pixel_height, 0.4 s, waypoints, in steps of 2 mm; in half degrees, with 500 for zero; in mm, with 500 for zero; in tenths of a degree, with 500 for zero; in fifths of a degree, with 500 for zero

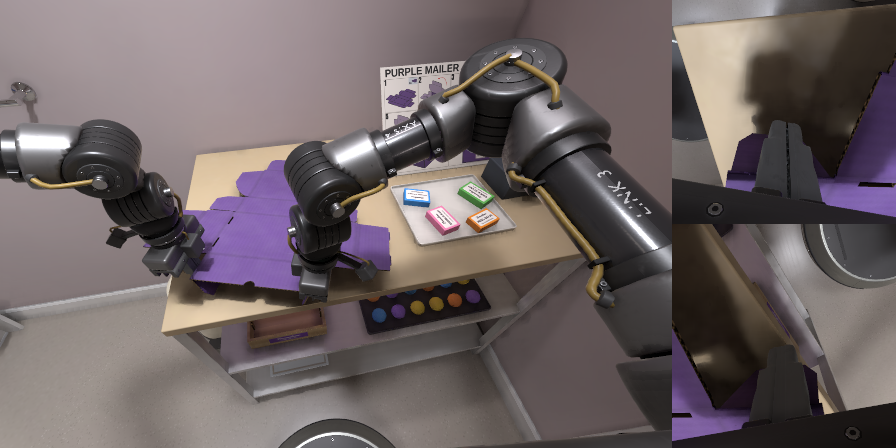R -36 518 275, -6 100 1, -12 0 -99, 0. L -286 514 317, 7 100 -2, 12 1 99, 0. Base. Head -4 49. Camera 1409, 0 75 66, 100 0 0

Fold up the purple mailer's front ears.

R332279445499486500500 L213273448500487500505 B500500500
